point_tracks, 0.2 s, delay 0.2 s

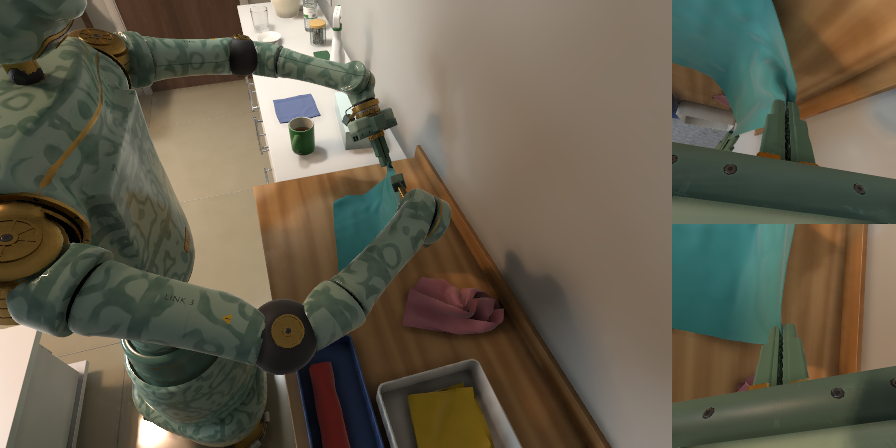R 169 14 820, 15 12 98, 78 -62 -4, 2. L 126 -160 972, 36 91 19, 86 -40 30, 2. Base. Camera 767, -1 -64 -77
0: (417.1, 222.3, 0.702)
1: (409.5, 232.5, 0.820)
2: (417.5, 226.1, 0.820)
10: (367.9, 114.8, 0.949)
11: (387.7, 158.7, 0.975)
12: (380.7, 161.7, 0.969)
base: (0.000, 0.000, 0.000)

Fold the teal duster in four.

0: (418.6, 222.6, 0.703)
1: (413.9, 233.7, 0.820)
2: (420.7, 227.2, 0.819)
10: (370.2, 116.4, 0.945)
11: (391.1, 159.6, 0.974)
12: (385.1, 162.7, 0.967)
